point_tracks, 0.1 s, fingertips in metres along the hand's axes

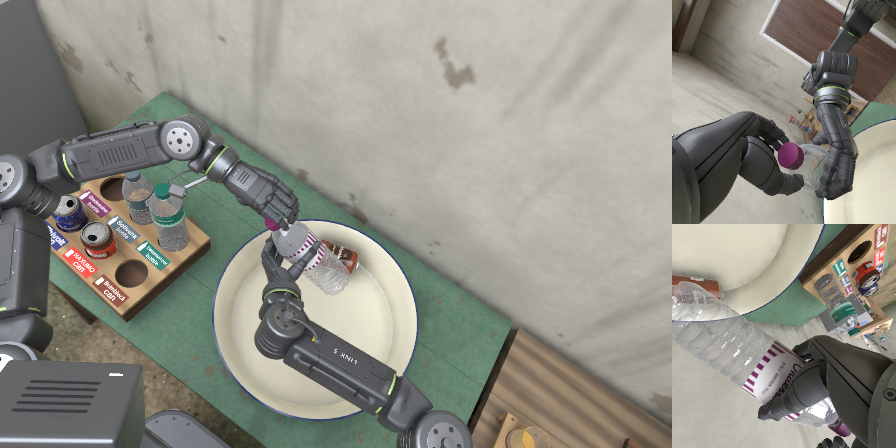R -66 35 897, 52 -73 45, -76 -15 64, 58, tips 14 4 106, 17 76 107, 4 72 106, -11 72 103, -23 76 91. L -106 -8 834, 41 54 74, -73 -29 62, 42, tips 12 -12 104, 18 -67 105, 3 -66 105, -10 -67 102, -23 -69 92. Base. Camera 1119, 18 -48 -86
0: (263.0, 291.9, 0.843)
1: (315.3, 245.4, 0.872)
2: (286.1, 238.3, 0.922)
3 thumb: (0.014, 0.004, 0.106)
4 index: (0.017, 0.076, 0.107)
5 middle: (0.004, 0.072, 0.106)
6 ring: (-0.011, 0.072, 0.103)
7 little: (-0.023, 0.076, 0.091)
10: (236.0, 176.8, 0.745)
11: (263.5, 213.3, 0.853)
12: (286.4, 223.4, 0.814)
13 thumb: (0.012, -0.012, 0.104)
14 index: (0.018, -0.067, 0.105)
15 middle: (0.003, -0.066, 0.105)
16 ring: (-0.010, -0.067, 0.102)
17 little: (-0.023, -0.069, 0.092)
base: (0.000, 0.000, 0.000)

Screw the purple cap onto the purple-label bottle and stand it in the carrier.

0: (262.9, 291.9, 0.843)
1: (312.2, 244.7, 0.877)
2: (288.8, 239.0, 0.917)
3 thumb: (0.012, 0.022, 0.107)
4 index: (0.017, 0.066, 0.108)
5 middle: (0.004, 0.061, 0.104)
6 ring: (-0.010, 0.069, 0.103)
7 little: (-0.023, 0.075, 0.092)
10: (235.6, 178.7, 0.744)
11: (261.8, 217.6, 0.849)
12: (288.3, 221.7, 0.815)
14 index: (0.018, -0.066, 0.105)
